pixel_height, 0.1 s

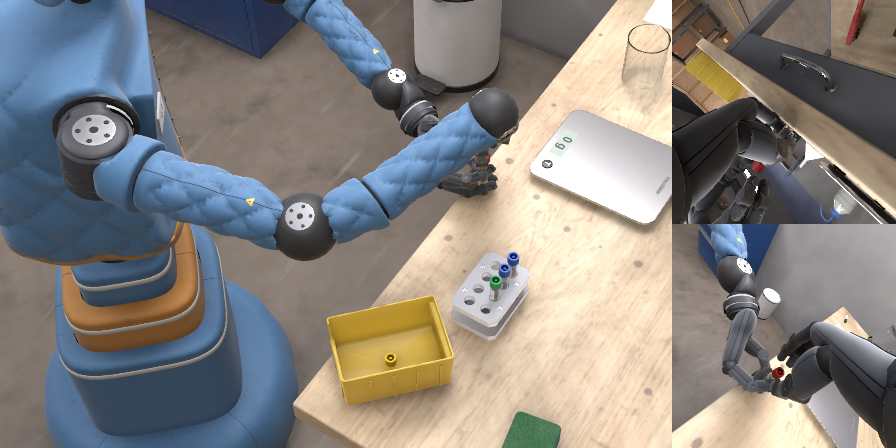R 138 1316 1176, 0 100 0, 20 0 98, 32, tips 17 23 124, 26 71 125, 6 71 125, -13 40 67. L 150 1379 1180, 95 3 -33, 32 -33 89, 0, tips 27 -50 119, 25 -60 123, 6 -32 82, -13 -48 117. Camera 1409, -6 78 62, 100 7 0

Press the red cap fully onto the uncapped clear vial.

R484152090500465499499t500500500i500500500m500500500r500500500 L490174029500500500501t499485491i499513495m500495510r501508494
